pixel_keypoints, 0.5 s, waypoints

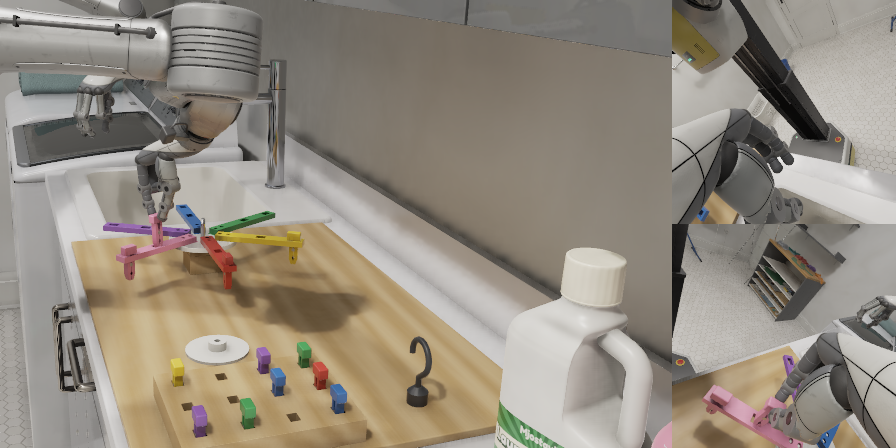R -297 -22 1378, -9 94 33, -77 -27 58, 2, tips 16 38 134, 18 62 136, 7 49 68, -11 47 60. L -517 -207 1791, -4 95 29, 37 -26 89, 38, tips 14 -23 134, 26 -77 136, 7 -77 136, -11 -43 71. Base. Camera 541, 4 -95 -30

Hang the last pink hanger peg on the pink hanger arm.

R323380501325487502318482500t501510497i501490496m500499501r500499500 L259272499269353498254358501t500500500i500500500m500501500r500500500 B500500500
